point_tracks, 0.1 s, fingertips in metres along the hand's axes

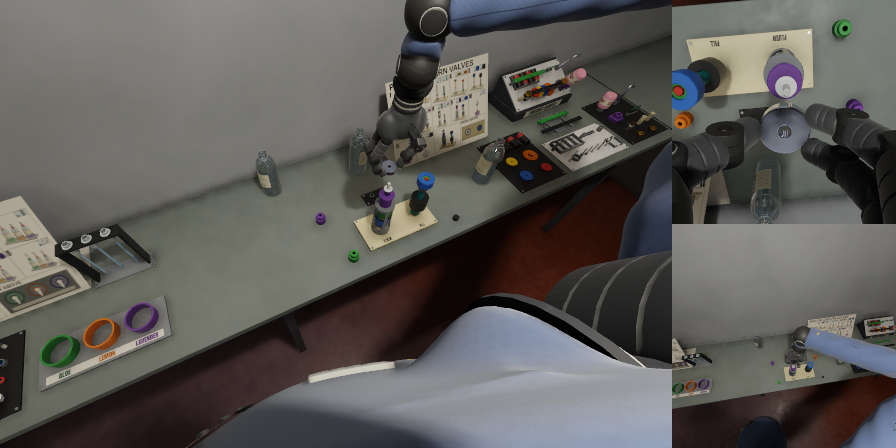R 138 -154 816, -4 51 86, -96 23 -19, 32, tips 0 -29 176, 15 26 178, -15 25 178. Base. Head -21 57. Camera 890, 0 -54 -84
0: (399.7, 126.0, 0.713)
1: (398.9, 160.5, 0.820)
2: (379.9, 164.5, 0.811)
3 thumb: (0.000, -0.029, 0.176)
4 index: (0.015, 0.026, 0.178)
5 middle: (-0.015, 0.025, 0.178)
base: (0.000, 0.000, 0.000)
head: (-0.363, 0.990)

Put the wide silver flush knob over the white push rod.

0: (399.5, 131.7, 0.718)
1: (396.6, 166.1, 0.824)
2: (383.0, 169.1, 0.817)
3 thumb: (0.000, -0.024, 0.175)
4 index: (0.015, 0.023, 0.176)
5 middle: (-0.015, 0.021, 0.177)
head: (-0.360, 0.989)
